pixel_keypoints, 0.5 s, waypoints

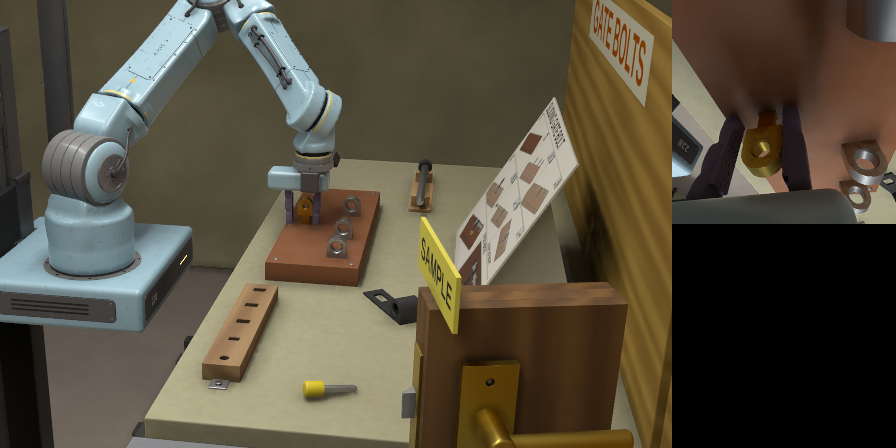R -41 -12 1685, -2 94 33, 99 6 -12, 36. Camera 610, 2 -94 -34

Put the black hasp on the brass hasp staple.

R480356489464454489494457489
